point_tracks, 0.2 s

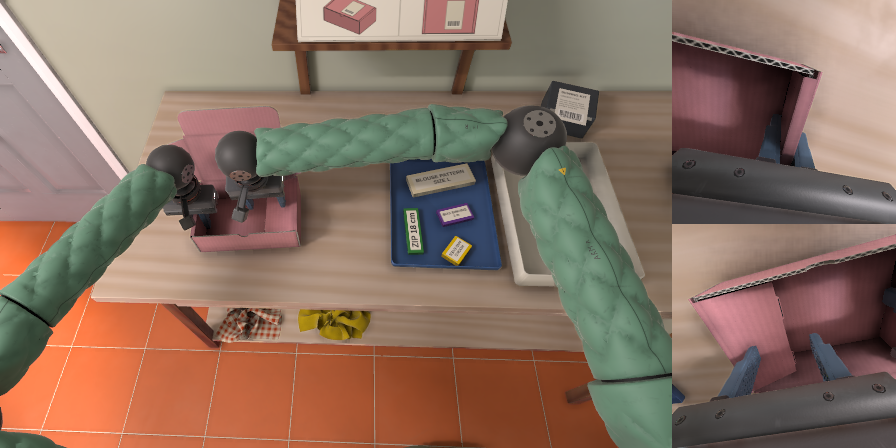R -157 -48 945, 7 36 93, -100 7 5, 62. L -315 -2 992, 3 52 85, -100 5 1, 9. Base. Camera 856, -3 -52 -86
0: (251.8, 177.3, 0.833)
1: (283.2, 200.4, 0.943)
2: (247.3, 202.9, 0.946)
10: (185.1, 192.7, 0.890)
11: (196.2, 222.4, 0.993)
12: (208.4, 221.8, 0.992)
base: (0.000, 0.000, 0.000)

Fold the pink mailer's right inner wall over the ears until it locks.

0: (252.6, 189.0, 0.850)
1: (284.1, 204.2, 0.964)
2: (249.1, 207.1, 0.969)
10: (185.4, 192.5, 0.890)
11: (197.1, 222.3, 0.992)
12: (208.1, 221.8, 0.992)
